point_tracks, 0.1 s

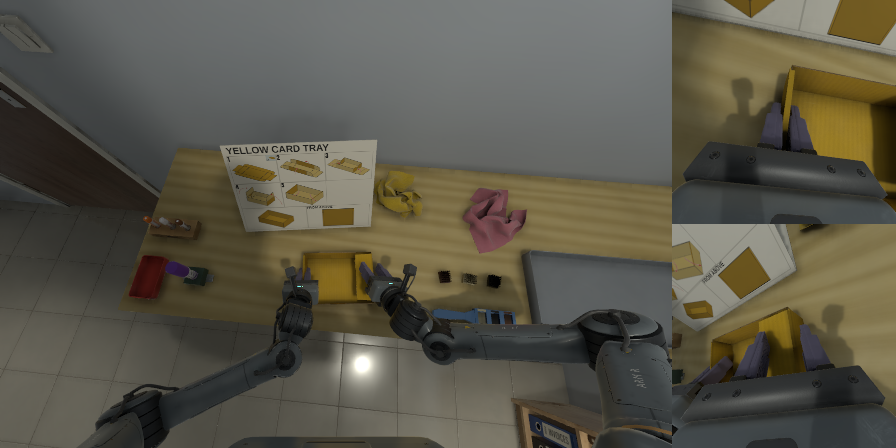R 104 131 786, -30 -42 86, 91 14 38, 44. L -97 153 823, -1 -37 93, 100 -1 0, 12. Base. Head 0 69. Camera 1629, 0 -36 -93
0: (389.4, 293.8, 0.683)
1: (360.7, 266.7, 0.774)
2: (379.5, 268.3, 0.799)
10: (299.1, 296.6, 0.712)
11: (308.9, 272.3, 0.823)
12: (298.6, 272.5, 0.823)
base: (0.000, 0.000, 0.000)
head: (-0.001, 1.200)

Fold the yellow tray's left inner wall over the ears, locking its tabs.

0: (388.7, 294.9, 0.691)
1: (360.4, 268.0, 0.782)
2: (379.0, 269.5, 0.807)
10: (299.4, 298.8, 0.718)
11: (308.6, 273.4, 0.828)
12: (299.2, 273.5, 0.828)
